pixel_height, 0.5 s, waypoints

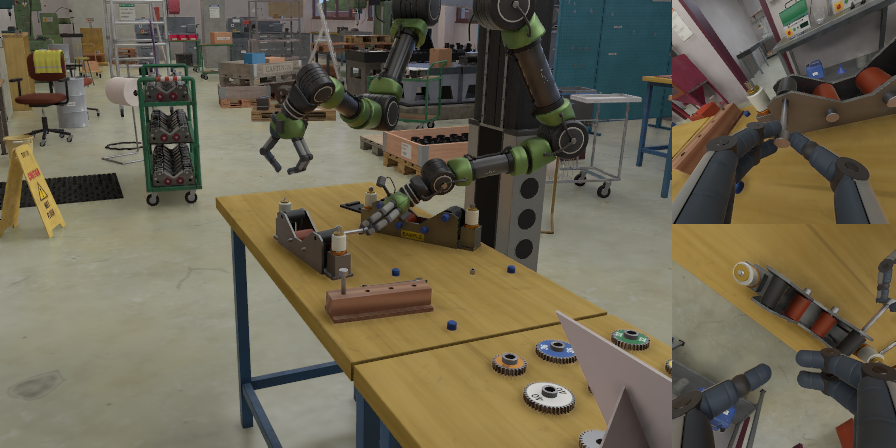R -127 381 1618, -6 100 -5, 91 4 -42, 23, tips 0 -21 129, 12 20 131, -12 20 131. L 73 511 1570, -70 34 -63, -45 49 75, 9, tips 0 14 145, 12 -11 147, -12 -13 146. Base. Camera 595, 0 30 95, 100 0 0

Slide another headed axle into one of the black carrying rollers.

R284172214t500500500i500500500m500499500 L350230085500500500491t500487494i500512495m500512495 B500500500
